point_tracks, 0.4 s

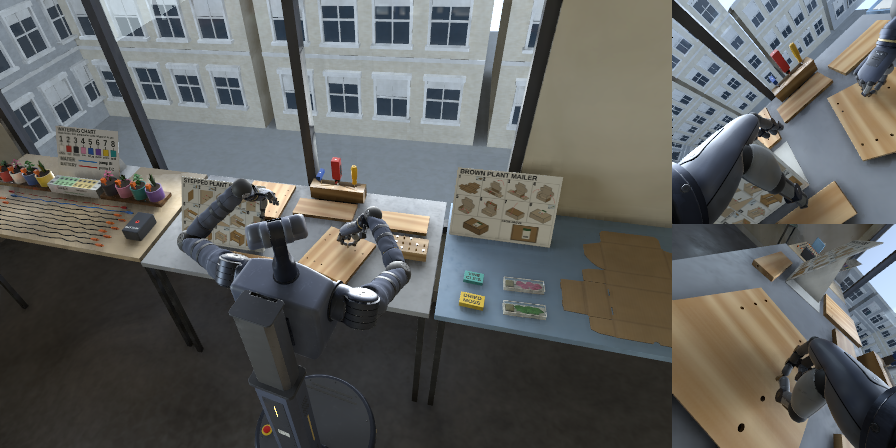R 54 96 1971, 3 72 69, -96 -17 22, 0, tips 17 39 106, 19 56 108, 7 45 63, -10 43 56, -22 42 51. L -270 -50 1807, 8 74 67, -39 64 -66, 96, tips 15 12 123, 21 -106 124, 4 -106 125, -13 -107 122, -28 -104 102. Base. Camera 2225, -8 -74 -67
0: (346.8, 225.2, 1.888)
1: (349.3, 245.1, 1.968)
2: (344.9, 244.3, 1.973)
3: (0.017, 0.039, 0.106)
4: (0.019, 0.056, 0.108)
5: (0.007, 0.045, 0.063)
6: (-0.010, 0.043, 0.056)
7: (-0.022, 0.042, 0.051)
10: (262.7, 187.3, 1.726)
11: (261.1, 219.9, 1.769)
12: (275.1, 202.0, 1.845)
13: (0.015, 0.012, 0.123)
14: (0.021, -0.106, 0.124)
15: (0.004, -0.106, 0.125)
16: (-0.013, -0.107, 0.122)
17: (-0.028, -0.104, 0.102)
base: (0.000, 0.000, 0.000)

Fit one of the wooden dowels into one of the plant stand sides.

0: (346.7, 224.2, 1.884)
1: (349.3, 244.2, 1.964)
2: (344.8, 243.4, 1.969)
3: (0.017, 0.037, 0.106)
4: (0.019, 0.058, 0.108)
5: (0.007, 0.045, 0.064)
6: (-0.010, 0.043, 0.057)
7: (-0.021, 0.042, 0.051)
10: (262.8, 187.3, 1.727)
11: (261.1, 219.8, 1.770)
12: (275.2, 202.0, 1.846)
base: (0.000, 0.000, -0.001)
